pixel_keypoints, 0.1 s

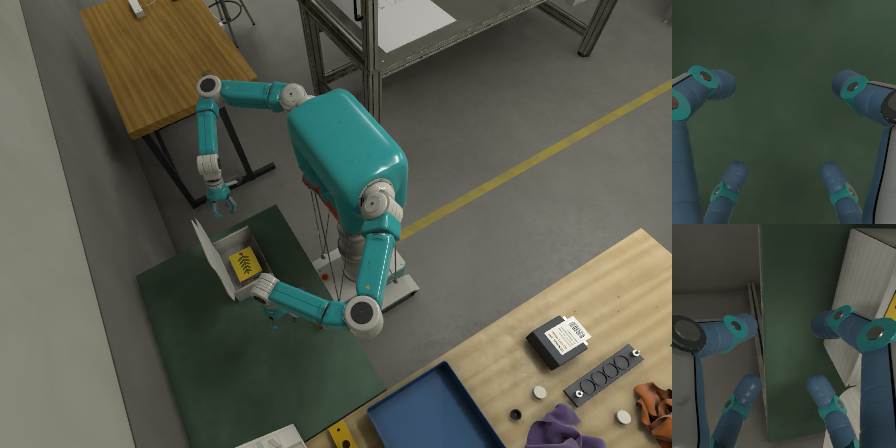R -429 -53 1574, 5 71 70, -26 68 -68, 50, tips 0 -31 123, 32 0 123, 0 32 123, -31 0 123. L -176 293 1332, 9 52 85, 92 27 -27, 80, tips 0 47 123, 46 0 123, 0 -46 123, -46 0 123. Base. Camera 1396, -9 -51 -86

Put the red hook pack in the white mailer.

R380441499392469499384487499t500501500i500500500m500500500r500500500 L451611509472645504446618514t500500500i500500500m500500500r500500500 B500500500
